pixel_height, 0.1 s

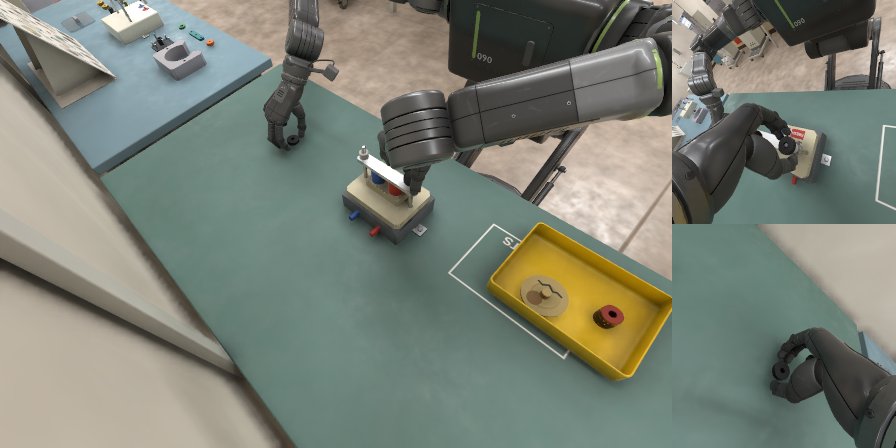R -185 591 657, 0 100 0, -72 0 -69, 37, tips 15 21 125, 24 73 125, 7 72 125, -10 40 66, -22 39 59. L 73 461 391, 0 100 0, -4 0 -100, 34, tips 15 -22 124, 23 -71 126, 7 -71 126, -10 -41 66, -21 -39 60. Base. Camera 606, -11 83 55, 99 13 0

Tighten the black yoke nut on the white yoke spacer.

R292138015500500500501t500500500i500500500m500500500r500500500l501501499 L412175145501446501501t500500500i500500500m500500500l500500500 B500500500
